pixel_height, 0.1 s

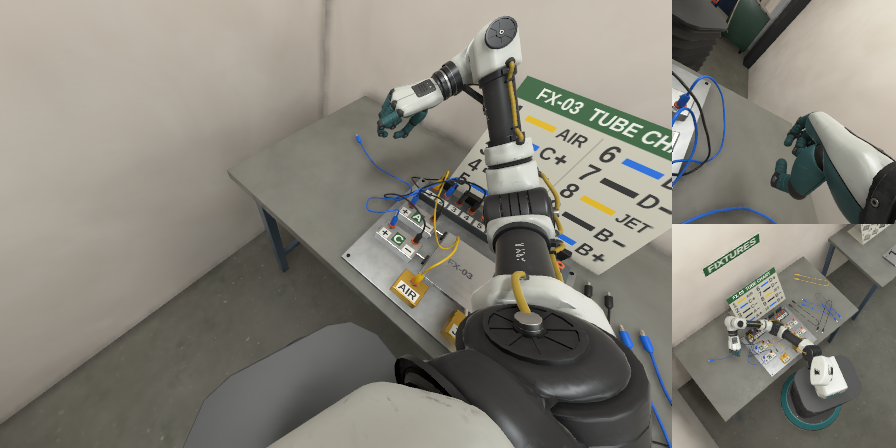R 149 331 473, -32 94 6, -88 -28 -38, 11, tips 18 28 106, 18 65 107, 6 43 74, -10 41 66, -22 40 59. Base. Head -27 48. Camera 487, 6 84 55, 100 -7 0

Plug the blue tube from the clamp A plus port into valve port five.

R387137155500500500501t499500501i500500500m500500500r500500499l500500499 B525529464
